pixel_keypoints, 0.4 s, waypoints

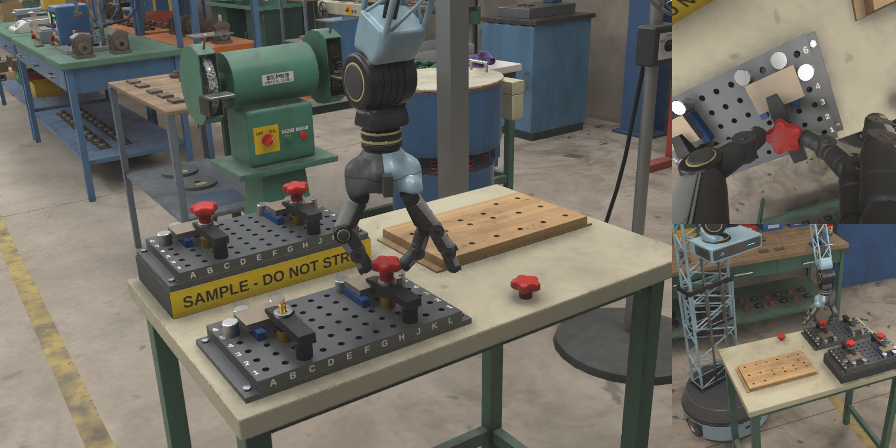R 77 53 1172, 6 94 35, 100 -8 4, 41, tips 0 -34 176, 30 106 171, 0 30 178, -30 99 175. Camera 570, -6 -93 -35

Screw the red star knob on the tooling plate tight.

R546439500536546511562553489t500512497i500502499m500484496r500500500
